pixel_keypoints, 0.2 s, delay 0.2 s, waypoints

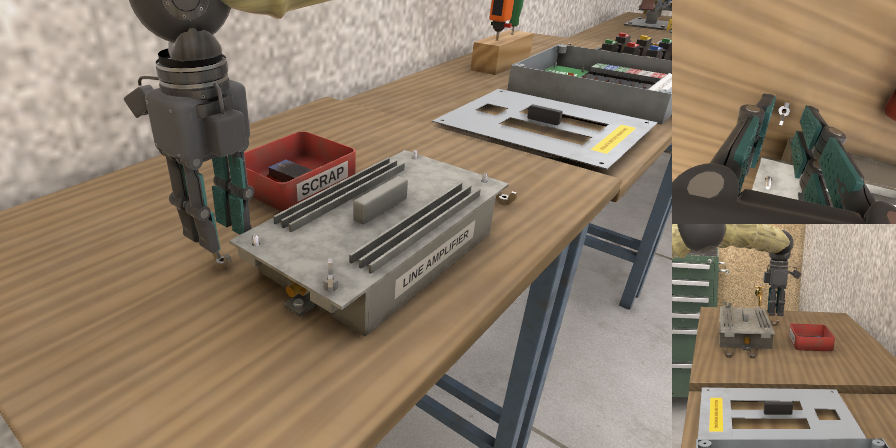R -130 -3 565, 1 85 52, 67 -39 63, 30. Camera 352, -1 -85 -52

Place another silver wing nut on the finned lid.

R367362517363529515400501514
